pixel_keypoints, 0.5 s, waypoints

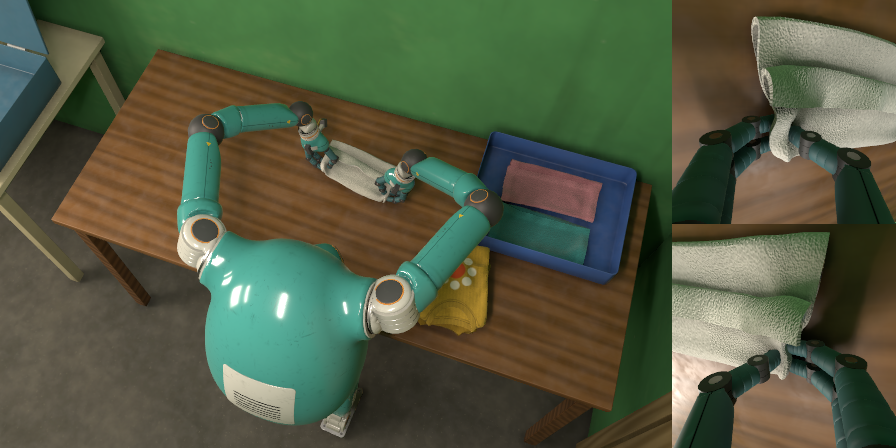R 157 -92 2014, -24 33 91, 88 47 7, 4, tips 0 -10 143, 12 10 144, -12 11 144. L -30 -185 2070, 30 55 78, 85 22 -48, 6, tips 0 11 142, 12 -12 144, -12 -12 144. Base. Camera 1775, -3 -46 -89

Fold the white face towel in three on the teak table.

R564428497548450497553453497t500518491i500487495m500486494 L476370498492410498487409496t500482491i500515494m500514495 B500500500
